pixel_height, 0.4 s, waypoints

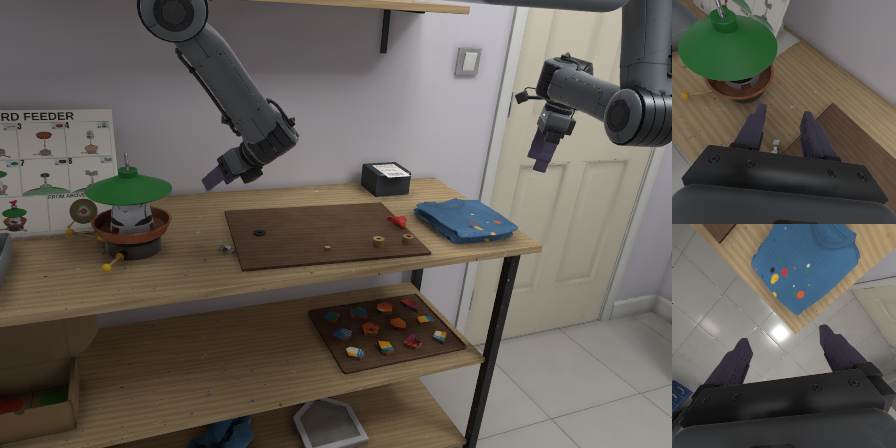R 514 344 1239, -15 99 5, 20 -2 98, 94. L -234 402 1113, -66 64 41, 54 2 84, 48. Base. Camera 576, 3 40 91, 100 -7 0

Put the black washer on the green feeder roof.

R536159232 L267214073497541494500 B500500500
